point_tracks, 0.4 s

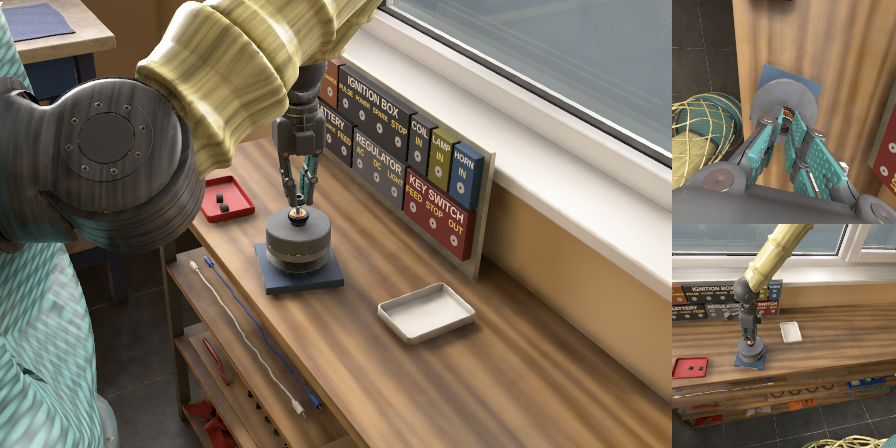R -65 -58 1417, -3 84 54, 96 -12 24, 15. Base. Camera 898, 2 -84 -55
0: (297.6, 126.8, 1.351)
1: (287.4, 190.7, 1.412)
2: (307.1, 188.4, 1.421)
base: (0.000, 0.000, 0.000)

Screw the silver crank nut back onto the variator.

0: (297.6, 132.5, 1.357)
1: (291.6, 195.4, 1.420)
2: (303.0, 194.1, 1.425)
